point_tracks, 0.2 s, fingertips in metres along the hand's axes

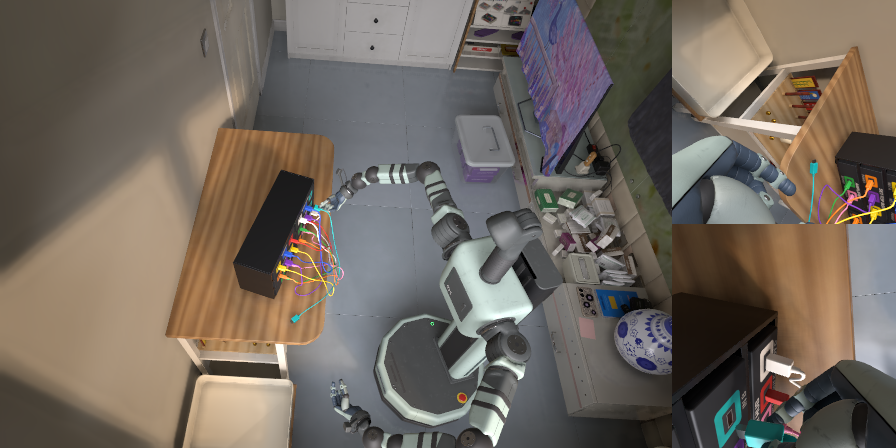R -69 -71 1897, -88 35 -31, -6 57 82, 1, tips 6 29 104, 13 48 106, 5 37 53, -9 36 47. L 4 509 1429, -24 -90 36, 57 -44 -70, 15, tips 12 -20 105, 13 -59 106, 6 -37 62, -8 -34 55. Base. Camera 1658, 5 -55 -83
0: (343.5, 196.6, 1.935)
1: (318.7, 204.7, 1.888)
2: (318.5, 207.7, 1.906)
3 thumb: (0.006, 0.029, 0.104)
4 index: (0.013, 0.048, 0.106)
5 middle: (0.005, 0.037, 0.053)
6 ring: (-0.009, 0.036, 0.047)
10: (345.9, 423.4, 1.385)
11: (339.6, 382.3, 1.417)
12: (333.3, 384.3, 1.442)
13 thumb: (0.012, -0.020, 0.105)
14 index: (0.013, -0.059, 0.106)
15 middle: (0.006, -0.037, 0.062)
16 ring: (-0.008, -0.034, 0.055)
base: (0.000, 0.000, 0.000)

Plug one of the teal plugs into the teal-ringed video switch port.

0: (343.0, 196.9, 1.937)
1: (318.3, 204.7, 1.889)
2: (317.9, 207.5, 1.906)
3 thumb: (0.010, 0.039, 0.101)
4 index: (0.015, 0.037, 0.102)
10: (345.8, 423.4, 1.386)
11: (339.5, 382.3, 1.417)
12: (333.2, 384.3, 1.442)
15 middle: (0.006, -0.037, 0.063)
16 ring: (-0.008, -0.034, 0.056)
